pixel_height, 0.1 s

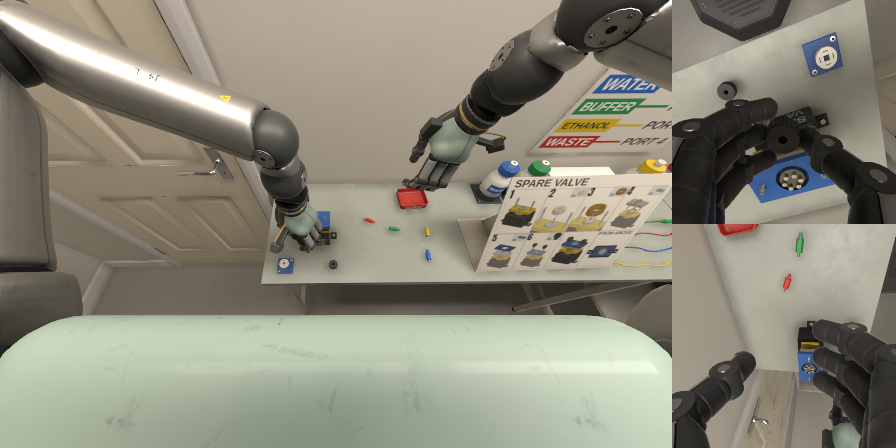R 176 365 346, -24 95 20, -3 19 -98, 44, tips 0 -32 145, 23 30 146, 0 30 146, -23 30 146. L -90 522 257, -1 100 -1, -91 0 41, 22, tips 0 20 145, 23 -14 146, 0 -20 147, -23 -12 145. Base. Head 0 60. Camera 679, 0 87 50, 100 0 0

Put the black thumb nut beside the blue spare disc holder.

R416168314500500500501t500500500i500500500m500500500r500500500 L302244144500546499485t500498499i500498501m500507498r500498501 B500500500 E499499
